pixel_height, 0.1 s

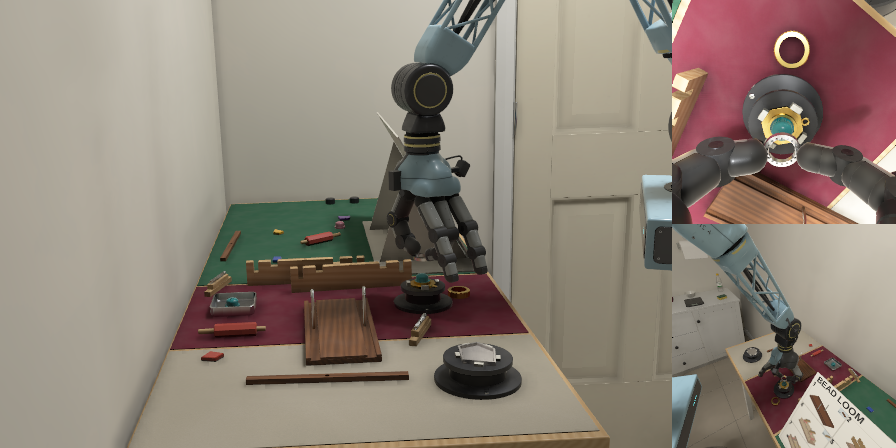R 133 382 1264, 0 100 -1, 55 -1 -84, 22, tips 0 -25 158, 30 105 170, 0 20 160, -30 105 171. Base. Camera 468, -1 25 97, 100 4 0

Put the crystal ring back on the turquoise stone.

R422266065500500500485t500503499i500500500m500496498r500500500 B500500500
